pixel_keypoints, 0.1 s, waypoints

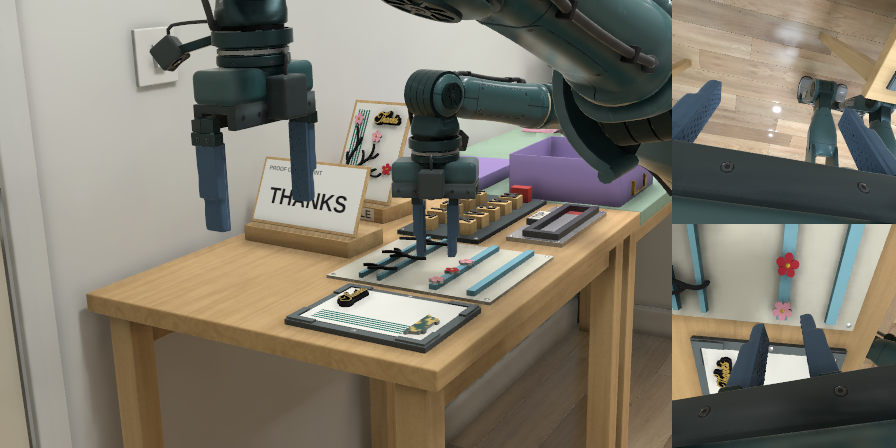R 137 31 1250, 5 96 26, 97 2 -25, 31. L -65 -20 820, 4 97 26, 57 -23 79, 110. Base. Camera 420, -4 -97 -26

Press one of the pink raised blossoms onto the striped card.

R596404500580531500617533500 L418263500 B500500500
